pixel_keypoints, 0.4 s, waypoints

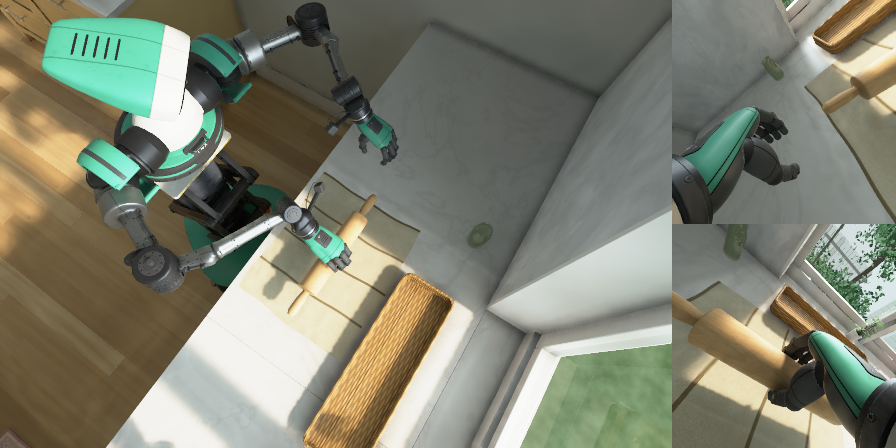R 0 83 1155, 11 41 91, 82 47 -31, 46, tips 15 12 124, 22 73 125, 4 73 126, -13 75 121, -28 75 109. L 111 -199 1193, 2 37 93, -84 -50 22, 50, tips 15 -14 125, 21 -80 125, 4 -79 125, -13 -80 122, -27 -82 109. Base. Camera 2082, -2 -36 -93

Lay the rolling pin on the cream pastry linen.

R489520530487537525502549530t498532493i499483496m501491497r501497499l501498500 L540360500528389499546403501t500500500i500500500m500500500r500500500 B500500500
